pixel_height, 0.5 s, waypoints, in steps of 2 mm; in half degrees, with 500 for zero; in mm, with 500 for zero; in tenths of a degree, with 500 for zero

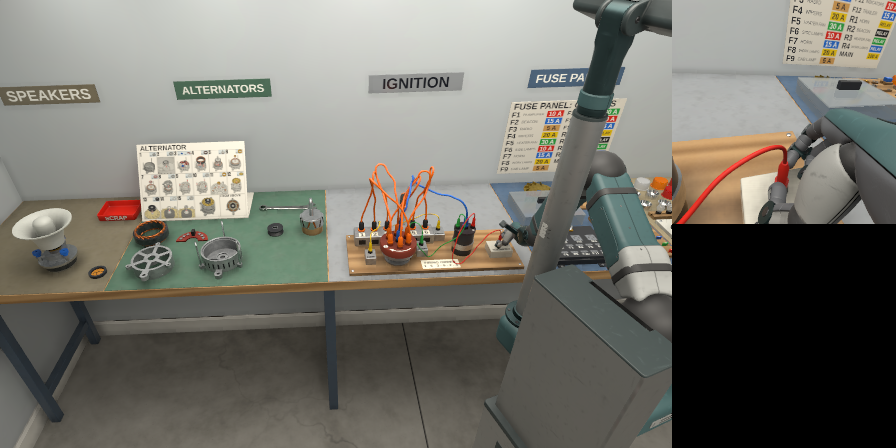R 542 981 1251, -43 83 35, 56 -6 83, 9, tips 18 29 106, 18 64 108, 7 43 68. Base. Camera 1895, -1 58 81, 100 2 0

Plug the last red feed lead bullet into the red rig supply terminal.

R504237468500503500499t500501500i499500500m499500505 B500500500
